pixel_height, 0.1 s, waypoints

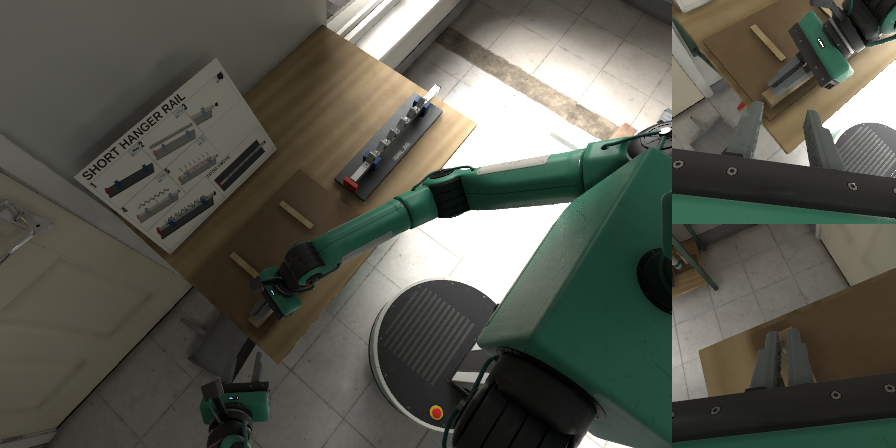R -185 949 119, -59 69 -43, -59 0 81, 8. L -174 808 12, -4 68 73, 100 0 5, 40. Base. Camera 1006, 0 94 35, 100 0 0

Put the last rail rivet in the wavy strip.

R256313057500500500492 L245360198
